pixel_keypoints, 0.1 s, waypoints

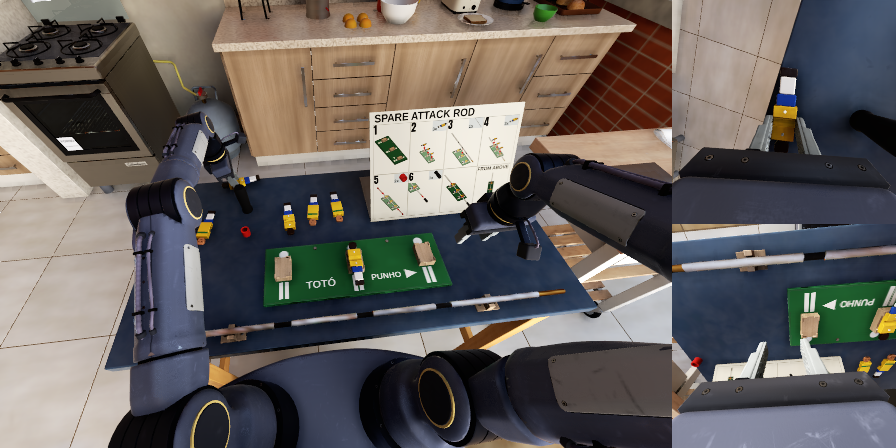R 300 27 600, -3 43 90, -99 11 -8, 46. L -325 -138 883, 13 46 88, 35 80 -48, 32. Base. Camera 637, 0 -60 -80

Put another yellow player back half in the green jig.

R666479501 L376380455397428463394414458 B500501500
